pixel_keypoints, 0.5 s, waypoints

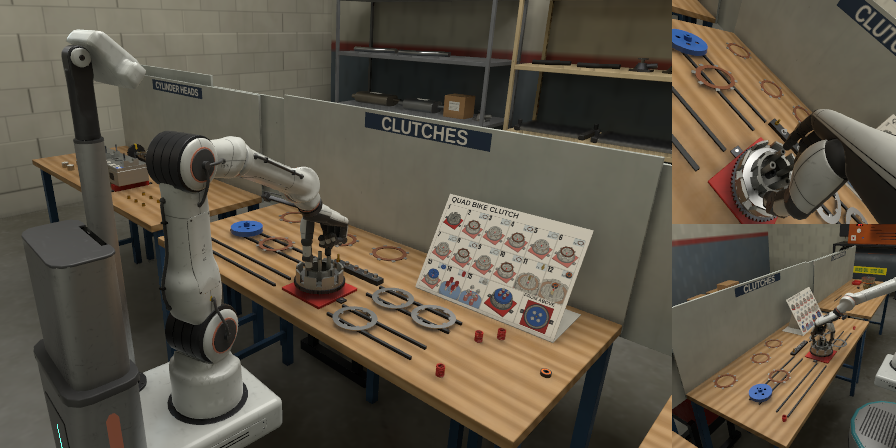R -49 95 1541, -1 93 37, 48 -32 82, 55, tips 21 14 177, 22 120 178, 9 62 105, -14 57 94, -30 55 85. Base. Camera 755, 2 -93 -36

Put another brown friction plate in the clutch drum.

R480474500472539497488524502t500494500i500505500m500500499r500500500l500500500
